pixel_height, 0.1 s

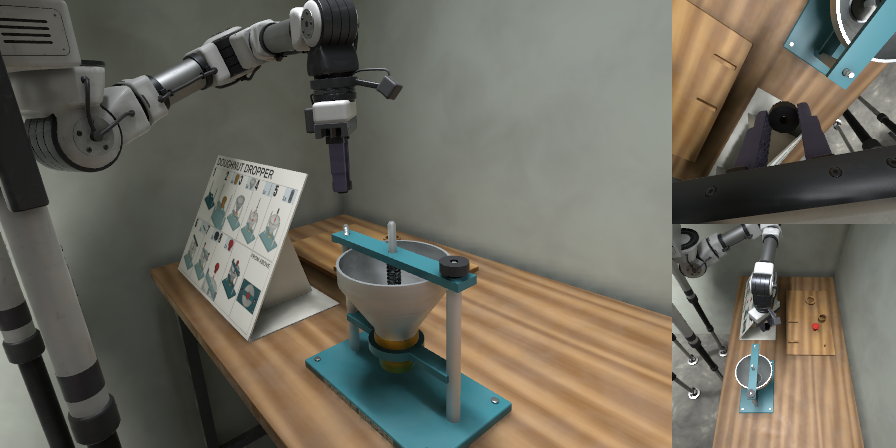R -2 138 641, 0 100 0, -16 0 -99, 29. Base. Camera 399, -3 31 95, 100 8 0

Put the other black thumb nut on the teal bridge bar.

R337183266500473500471
